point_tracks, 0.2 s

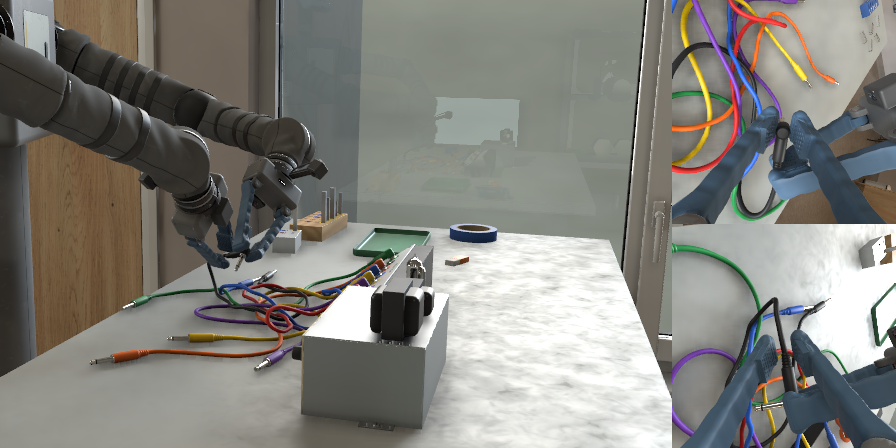R -188 48 1356, 13 55 82, 33 -81 49, 16. L -142 39 1327, -23 74 -63, -63 -61 -48, 12. Camera 388, 2 -98 -18
0: (202.5, 210.8, 1.257)
1: (217.3, 260.7, 1.347)
2: (225.8, 243.0, 1.364)
10: (268.2, 194.1, 1.402)
11: (240.6, 241.5, 1.319)
12: (254.2, 253.2, 1.335)

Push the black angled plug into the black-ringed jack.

0: (202.5, 210.8, 1.257)
1: (216.8, 261.9, 1.346)
2: (226.4, 241.9, 1.366)
10: (268.3, 194.0, 1.403)
11: (243.3, 243.6, 1.322)
12: (251.8, 250.9, 1.332)
